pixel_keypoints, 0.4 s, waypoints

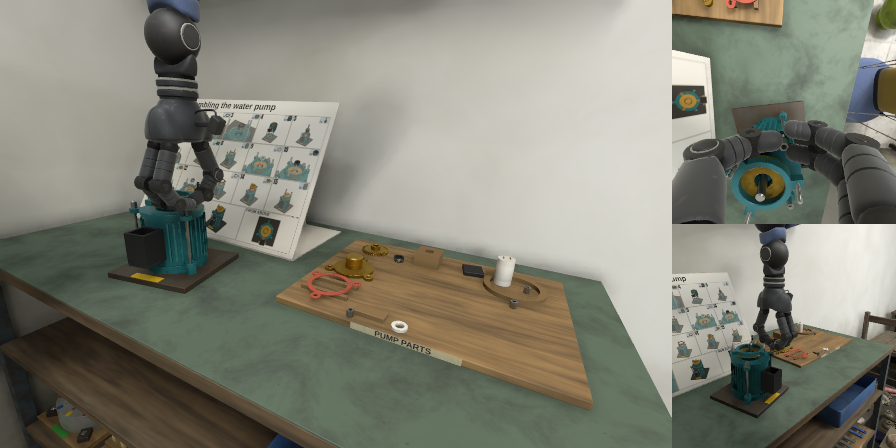R -258 -29 584, -5 95 30, -44 25 -86, 1, tips 0 -13 158, 15 9 159, -15 13 160. Base. Camera 303, 4 -95 -30

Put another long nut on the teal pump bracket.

R348369505357473501350475508t500502499i500500500m500497499 B500500500
